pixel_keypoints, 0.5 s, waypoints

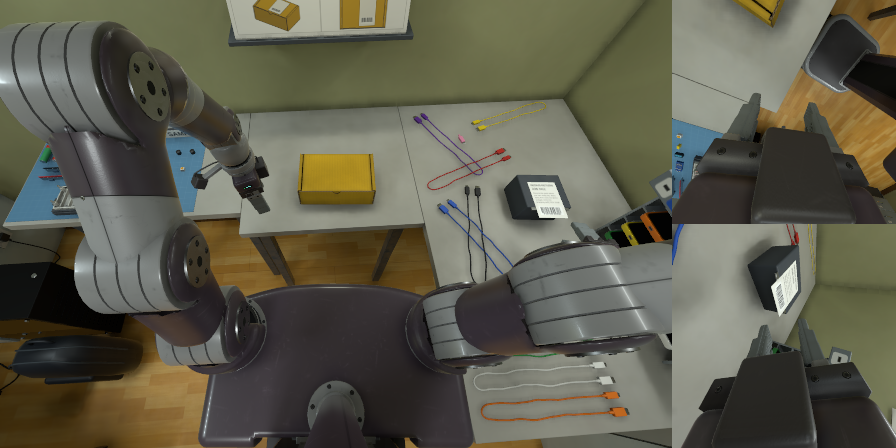R 550 28 652, 29 -52 80, 0 -84 -54, 40. L -187 -67 696, 9 45 89, 33 83 -45, 64. Base. Head 0 63. Camera 1537, 0 -45 -89

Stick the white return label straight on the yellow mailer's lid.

R736539624713512605722483611 L405412501 B500500500 E501499
